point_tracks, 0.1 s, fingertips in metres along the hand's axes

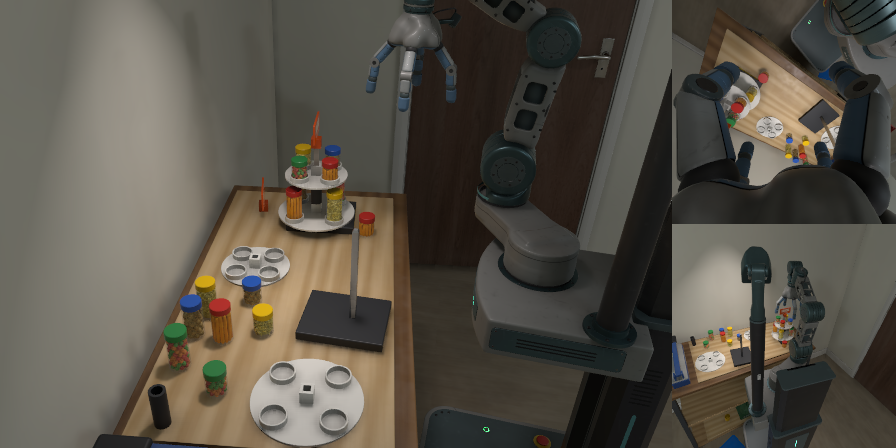R 156 -279 1258, -3 86 51, -26 49 -83, 148, tips 0 -83 158, 84 0 158, 0 84 158, -84 0 158. Base. Camera 806, 2 -86 -51
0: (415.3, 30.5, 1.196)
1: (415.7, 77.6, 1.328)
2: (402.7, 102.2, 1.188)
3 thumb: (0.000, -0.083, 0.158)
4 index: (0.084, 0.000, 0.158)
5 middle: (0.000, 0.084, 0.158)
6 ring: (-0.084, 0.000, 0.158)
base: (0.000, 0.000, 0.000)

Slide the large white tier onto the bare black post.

0: (403.1, 48.5, 1.197)
1: (401.5, 95.2, 1.322)
2: (389.0, 118.3, 1.195)
3 thumb: (0.000, -0.072, 0.157)
4 index: (0.074, 0.000, 0.157)
5 middle: (0.000, 0.074, 0.157)
6 ring: (-0.074, 0.000, 0.157)
